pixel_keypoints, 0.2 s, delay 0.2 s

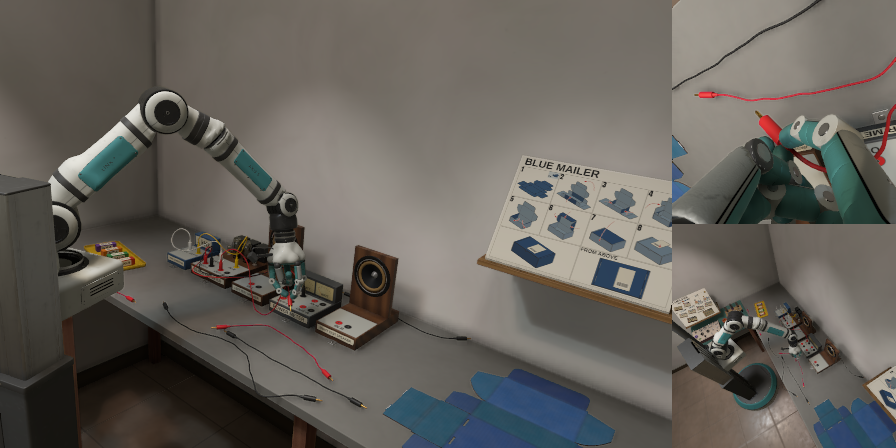R -133 198 1442, 7 99 8, 46 -11 88, 22, tips 0 24 110, 8 -3 142, -16 -19 81, -6 7 143, -16 -5 147. Base. Camera 787, 9 -95 -30

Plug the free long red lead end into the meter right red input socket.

R461527518461586544467579536t500505490i490506493m503502512r509492493l500500500
